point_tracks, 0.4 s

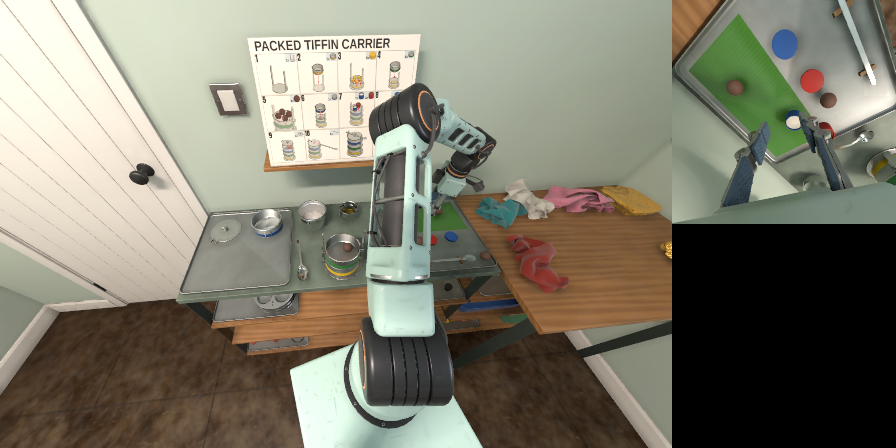R 346 -59 832, -11 56 82, -27 78 -57, 52. Base. Head -20 48. Camera 689, 0 -67 -74
0: (444.8, 184.6, 0.734)
1: (428.4, 200.1, 0.853)
2: (427.7, 214.5, 0.812)
base: (0.000, 0.000, 0.000)
head: (-0.349, 0.839)

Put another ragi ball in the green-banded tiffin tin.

0: (458.7, 178.3, 0.777)
1: (442.7, 195.0, 0.895)
2: (437.4, 205.9, 0.856)
